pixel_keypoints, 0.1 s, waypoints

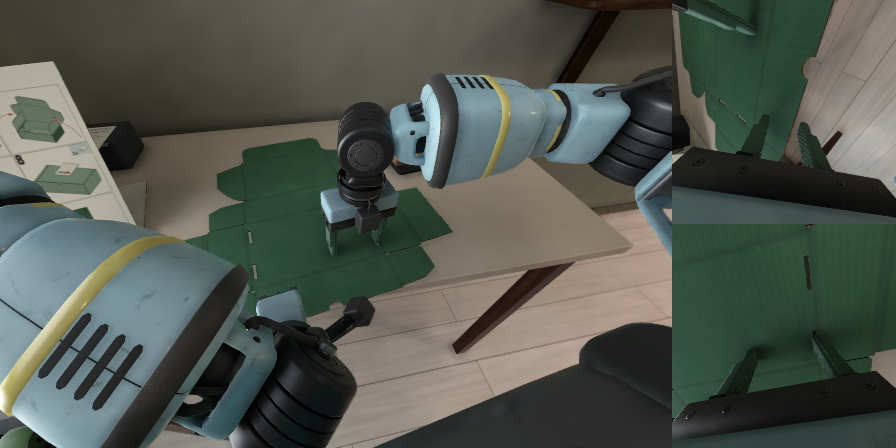R 36 32 482, 0 66 75, 94 -25 22, 76. L -73 141 394, -21 6 98, 26 97 0, 40. Base. Head -17 48. Camera 395, 0 -67 -74

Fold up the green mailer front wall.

R523459515493540513542518515 L450667530453653520443597521 E500499
